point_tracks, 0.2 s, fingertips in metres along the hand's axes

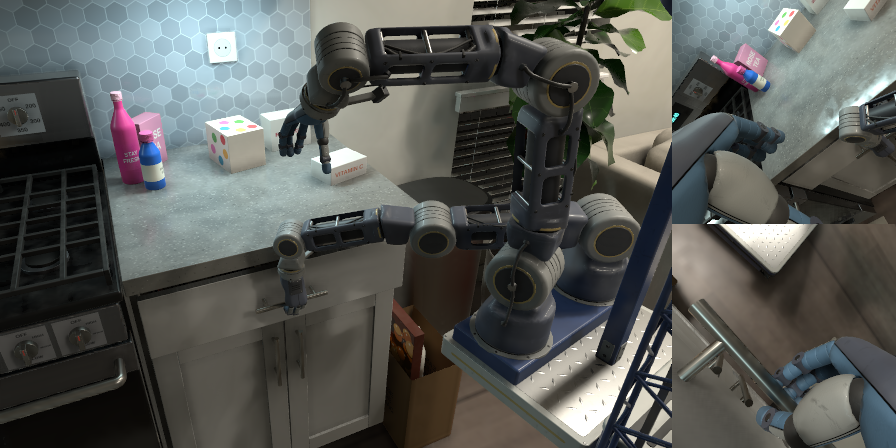R -112 197 1311, -27 37 89, 31 91 -28, 11, tips 12 29 103, 19 52 106, 3 53 105, -11 55 103. L -45 -113 874, 0 86 50, 59 41 -70, 81, tips 13 10 103, 18 -89 104, 3 -89 105, -11 -90 102. Camera 900, 1 -86 -50
0: (302.0, 287.2, 1.205)
1: (290.3, 293.3, 1.316)
2: (293.7, 304.5, 1.307)
3 thumb: (0.012, 0.029, 0.103)
4 index: (0.019, 0.052, 0.106)
5 middle: (0.003, 0.053, 0.105)
6 ring: (-0.011, 0.055, 0.103)
10: (307.5, 88.3, 0.814)
11: (325.8, 167.2, 0.839)
12: (293.8, 148.6, 0.909)
13 thumb: (0.013, 0.010, 0.103)
14 index: (0.018, -0.089, 0.104)
15 middle: (0.003, -0.089, 0.105)
16 ring: (-0.011, -0.090, 0.102)

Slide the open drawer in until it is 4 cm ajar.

0: (302.1, 287.5, 1.204)
1: (290.3, 293.1, 1.316)
2: (294.1, 305.5, 1.306)
3 thumb: (0.012, 0.028, 0.103)
4 index: (0.019, 0.055, 0.106)
5 middle: (0.003, 0.055, 0.105)
6 ring: (-0.011, 0.057, 0.103)
10: (307.5, 88.6, 0.814)
11: (325.7, 167.5, 0.839)
12: (293.7, 148.8, 0.909)
